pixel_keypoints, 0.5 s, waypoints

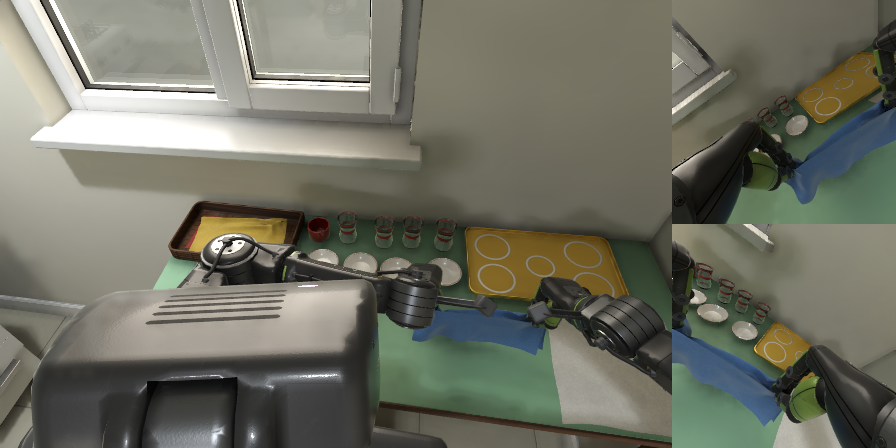R 371 174 767, -6 62 78, 12 -77 62, 0, tips 13 37 122, 23 45 124, 4 50 122, -10 43 56, -22 42 51. L 182 155 795, 19 64 75, -21 77 -60, 0, tips 13 -39 125, 23 -45 124, 7 -49 126, -10 -43 56, -22 -42 51. Base. Camera 819, -5 -70 -71

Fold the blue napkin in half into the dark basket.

R727582497t504524490i495488494m501492496r500500500l500500500 L589560497t506465483i495513494m498516490r500501500l501501501 B500500500
